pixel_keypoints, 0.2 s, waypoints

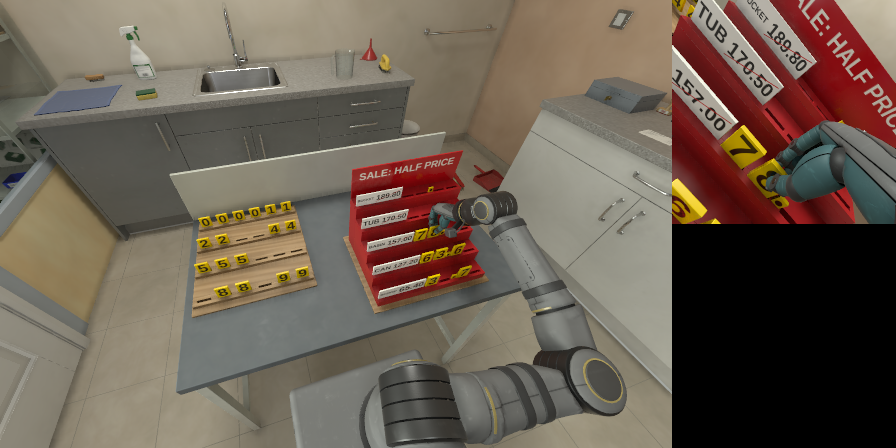R 284 12 766, 0 64 77, -33 -73 60, 2, tips 12 32 105, 18 47 106, 3 46 106. Base. Head -17 46. Camera 703, 0 -70 -72

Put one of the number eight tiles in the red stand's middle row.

R611460502601511498595500505t500499500i500501500m500501500 E500500
